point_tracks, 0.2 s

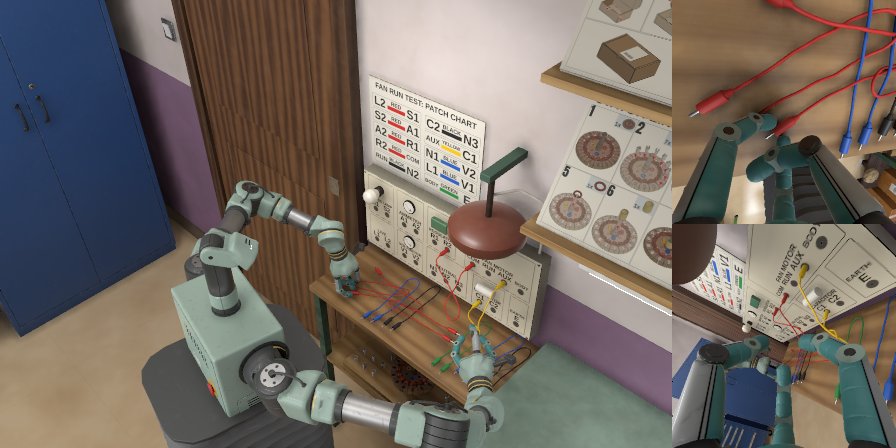R 356 294 1732, 4 -63 77, 7 77 63, 39, tips 0 -28 146, 24 14 146, -24 14 147. L 58 215 2163, 31 78 54, 91 -8 -41, 28, tips 0 -29 103, 16 -9 147, -16 -10 147. Base. Camera 1551, -7 -77 -63
0: (476.8, 372.3, 1.639)
1: (471.6, 327.6, 1.713)
2: (470.4, 342.7, 1.750)
3: (0.000, -0.028, 0.146)
4: (0.024, 0.014, 0.146)
5: (-0.024, 0.014, 0.147)
10: (341.4, 261.4, 2.098)
11: (359.6, 288.5, 2.153)
12: (346.0, 289.1, 2.173)
13: (0.000, -0.029, 0.103)
14: (0.016, -0.009, 0.147)
15: (-0.016, -0.010, 0.147)
base: (0.000, 0.000, 0.000)

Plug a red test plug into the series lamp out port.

0: (476.6, 372.2, 1.639)
1: (471.5, 327.5, 1.713)
2: (470.2, 342.7, 1.750)
5: (-0.024, 0.013, 0.146)
10: (341.8, 262.7, 2.101)
11: (360.1, 289.7, 2.156)
12: (346.4, 290.4, 2.176)
